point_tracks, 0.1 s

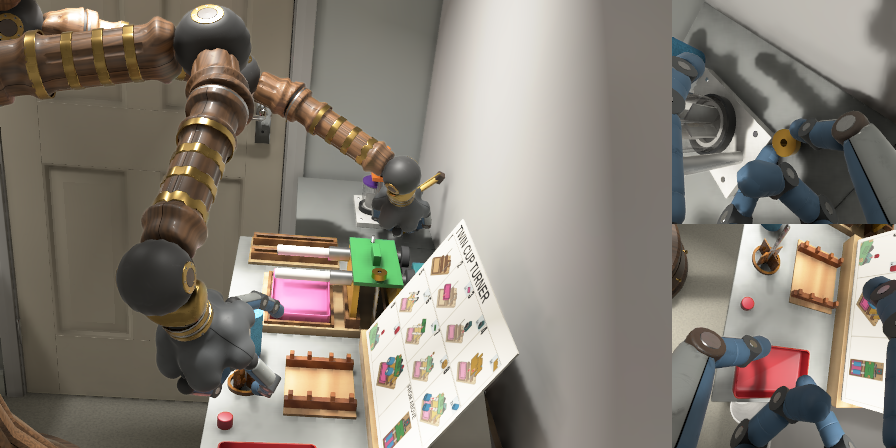R -135 208 1047, 20 54 82, 87 28 -40, 45, tips 0 -32 179, 109 0 179, 0 32 179, 26 0 113. L 158 6 1882, 7 39 92, 98 16 -14, 24, tips 0 22 178, 110 0 179, -1 -21 180, 26 0 114. Base. Camera 826, 9 -90 -43
0: (206.6, 339.4, 0.949)
1: (217.0, 367.4, 1.060)
2: (256.0, 384.3, 1.034)
3: (0.000, -0.032, 0.179)
4: (0.109, 0.000, 0.179)
5: (0.000, 0.032, 0.179)
6: (0.026, 0.000, 0.113)
10: (400.0, 205.5, 1.771)
11: (408.2, 226.8, 1.879)
12: (390.6, 224.0, 1.885)
13: (0.000, 0.022, 0.178)
14: (0.110, 0.000, 0.179)
15: (-0.001, -0.021, 0.180)
16: (0.026, 0.000, 0.114)
base: (0.000, 0.000, 0.000)

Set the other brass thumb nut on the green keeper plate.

0: (206.7, 339.3, 0.949)
1: (216.9, 367.1, 1.060)
2: (256.2, 384.2, 1.035)
10: (400.5, 200.9, 1.764)
11: (405.5, 222.0, 1.873)
12: (393.7, 220.1, 1.877)
13: (0.000, 0.018, 0.177)
15: (0.001, -0.019, 0.179)
16: (0.026, 0.000, 0.113)
